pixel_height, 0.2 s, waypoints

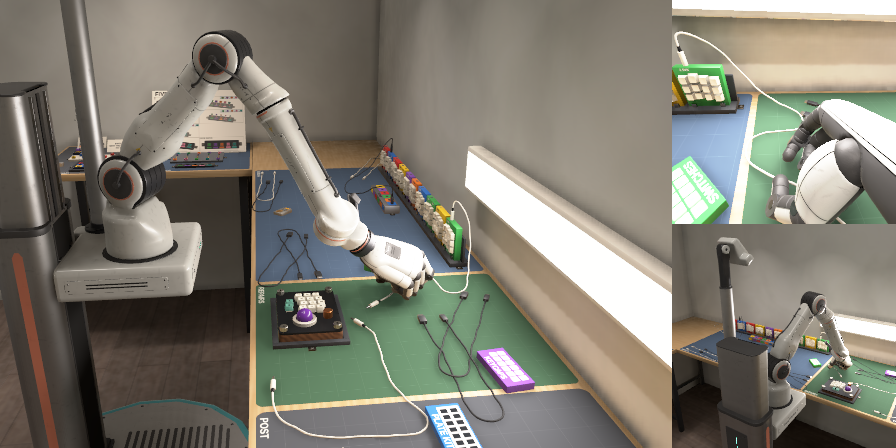R 168 651 1330, 12 85 52, 97 0 -23, 10, tips 25 44 155, 25 90 157, 9 62 101, -14 58 90, -31 56 81. Base. Camera 659, 0 35 94, 100 -1 0

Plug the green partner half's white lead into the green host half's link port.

R402283008500500500499t500500500i500500500m500500503r500500503l501500502 B500500500
